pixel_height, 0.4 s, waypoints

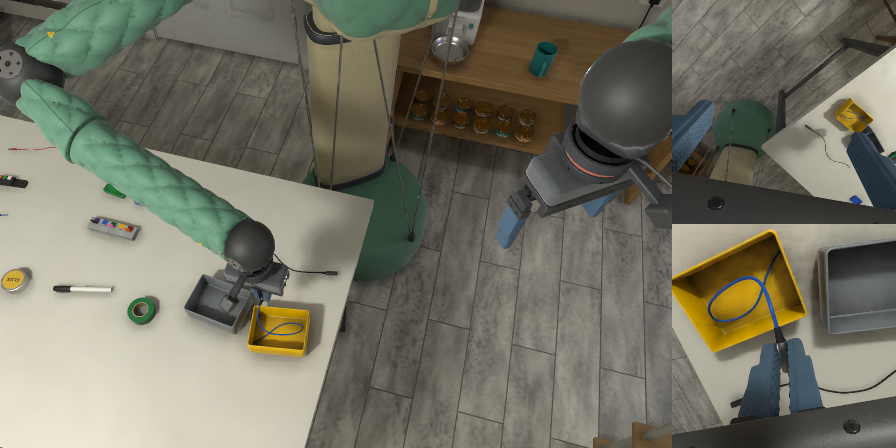R -145 1007 429, 0 100 1, -96 0 27, 9. L 254 539 323, 0 100 0, -93 0 -36, 110. Camera 1131, 0 86 51, 100 0 0

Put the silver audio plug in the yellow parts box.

R269312078500510500491 L549220592500500500500
